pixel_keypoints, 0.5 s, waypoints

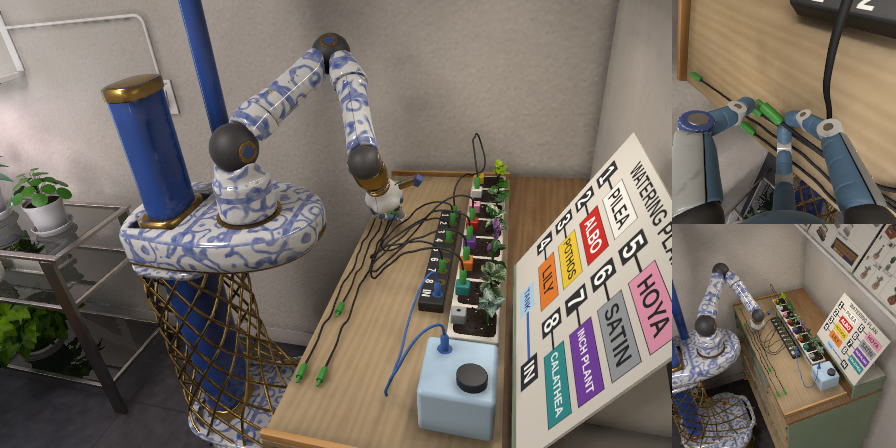R 153 -23 1251, 36 43 83, -31 89 -33, 28, tips 0 -45 147, 9 5 147, -9 6 147. Base. Camera 661, -11 -86 -50

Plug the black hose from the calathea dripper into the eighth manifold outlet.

R541464490558472492555493500t500501500i500500500m500500500 B500500500
